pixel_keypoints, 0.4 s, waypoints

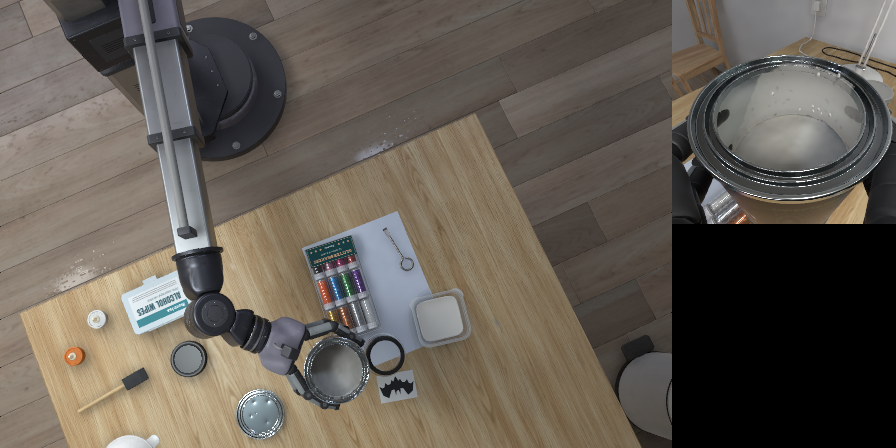R 9 247 1162, 86 41 31, -38 91 -13, 94, tips 18 -52 147, 18 58 148, -18 60 147, -18 -54 147. Camera 2164, -1 -15 -99

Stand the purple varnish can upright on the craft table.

R429693498502688497480770499t500526499i499462499m499453496r499548493
